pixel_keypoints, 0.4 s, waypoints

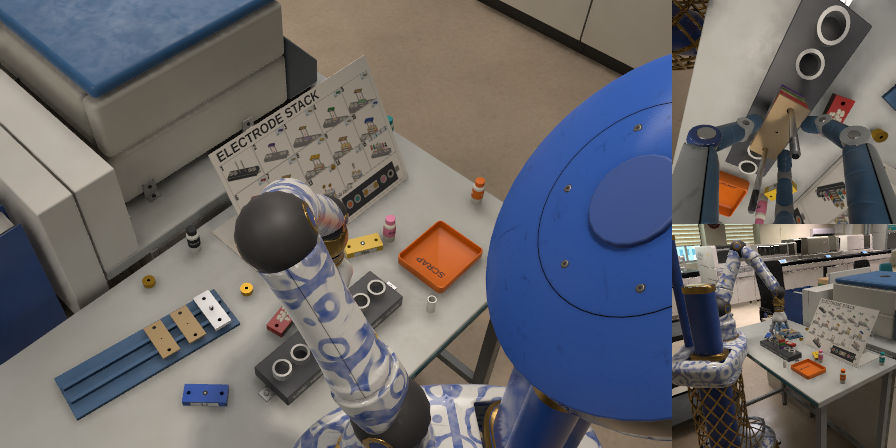R -14 154 1393, 1 65 76, -70 -53 47, 48, tips 0 -36 147, 26 15 146, -25 15 146. Base. Camera 2111, 0 -64 -77

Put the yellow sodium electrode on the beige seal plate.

R490564500506641499478605501t500499499i505503500m494503500 B500500500
